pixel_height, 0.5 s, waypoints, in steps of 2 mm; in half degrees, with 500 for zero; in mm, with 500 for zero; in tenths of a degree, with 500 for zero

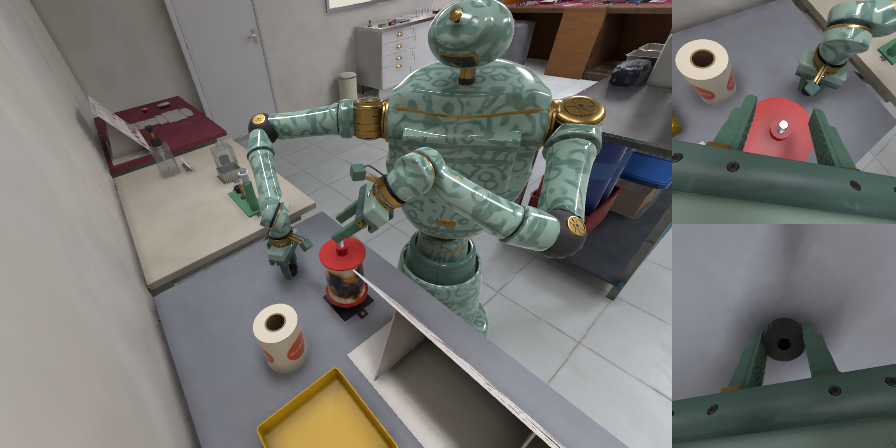R -207 680 643, 0 100 0, -28 0 -96, 36. L -35 432 526, -76 64 11, 14 0 99, 56. Base. Camera 1457, -6 63 78, 99 10 0

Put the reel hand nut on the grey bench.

R290269388500500500490 L342246479500500500500 B500500500
